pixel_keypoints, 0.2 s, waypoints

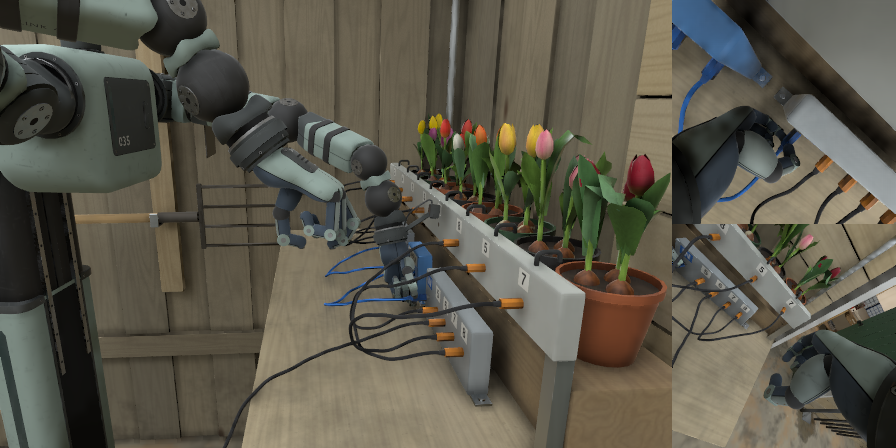R -21 29 511, 2 96 26, 99 1 -11, 13, tips 14 22 90, 14 57 92, 6 37 62, -8 33 55. L 141 140 833, 18 72 -67, -8 -67 -74, 1, tips 15 -30 90, 15 -49 91, 5 -38 52, -8 -37 46. Base. Camera 1198, -1 -97 -26

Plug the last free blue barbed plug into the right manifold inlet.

R477375500464538500497539499t500499500i500501500m500500500r500500500 L560538500579610503579617498t504477486i506522480m500500500r500500500 B500500500
